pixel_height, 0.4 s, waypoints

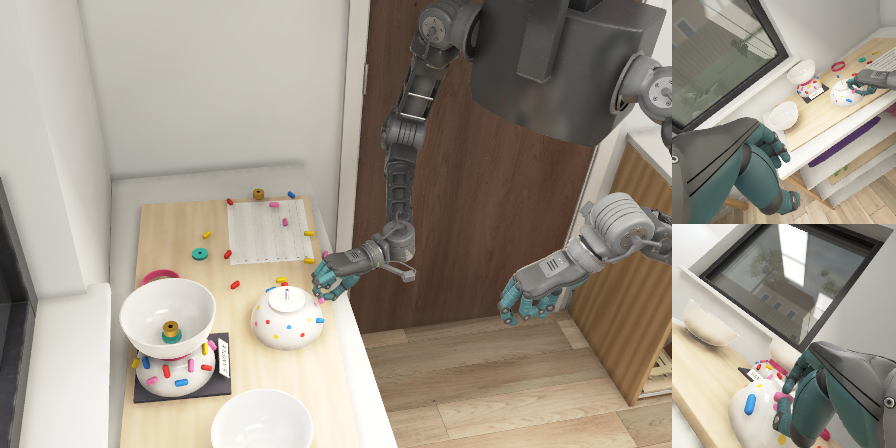R 11 1103 1103, -62 72 -32, -59 -69 -41, 0, tips 17 35 106, 18 57 108, 7 43 69, -10 41 61. L 359 870 852, 0 100 0, 98 0 20, 40, tips 15 -19 125, 23 -74 125, 6 -74 125, -10 -40 66. Base. Camera 1183, 3 63 78, 100 -4 0

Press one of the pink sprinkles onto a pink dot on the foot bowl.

R311303067499498501499t500502499i500499499m500500500r500500500 L526312313500500500499t500500499i500500500m500500500r500500500 B500500500
